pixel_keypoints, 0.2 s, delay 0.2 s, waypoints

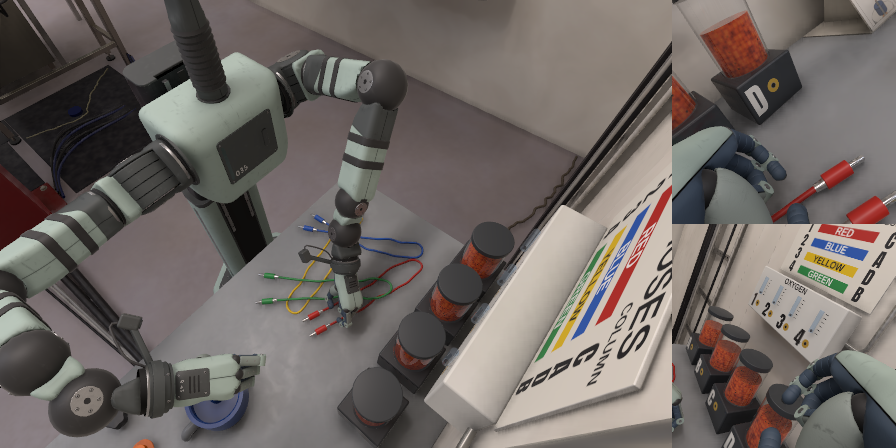R -131 199 563, 35 13 93, 93 -13 -33, 14, tips 14 21 90, 15 58 91, 6 37 62, -9 34 56. L -4 206 861, -34 68 65, -50 -72 48, 14, tips 14 -21 90, 15 -58 91, 6 -37 62, -8 -34 56. Base. Camera 861, -3 -55 -83

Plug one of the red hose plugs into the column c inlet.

R355728500404699499420699501t501500500i500500500m500500500r500500500 L510609499488645497494661501t501500500i500500500m500500500r500500501 B500500500
